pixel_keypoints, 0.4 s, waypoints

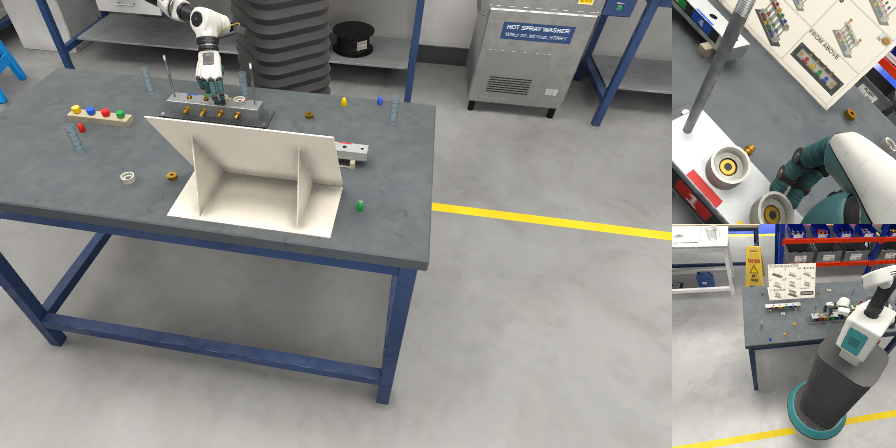R -361 -398 1433, 3 71 71, 9 70 -71, 30, tips 15 23 124, 24 70 126, 6 67 125, -10 43 56, -22 41 51. Base. Camera 1663, 1 -70 -71

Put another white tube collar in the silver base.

R376256500386303502384317497t500495500i500504500m500504500r500500500l500500500 B500500500
